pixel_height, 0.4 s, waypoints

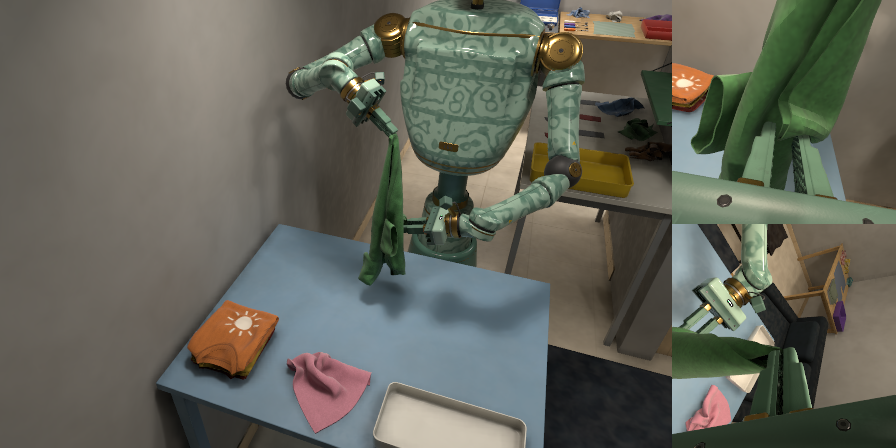R 125 543 1100, 63 50 -59, 36 -87 -35, 2. L 169 807 1063, -90 27 34, 35 -1 94, 18. Base. Camera 1072, -1 60 80, 100 2 0

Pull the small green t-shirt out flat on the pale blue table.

R390130529500500500503 L402225265500500500488 B500500500
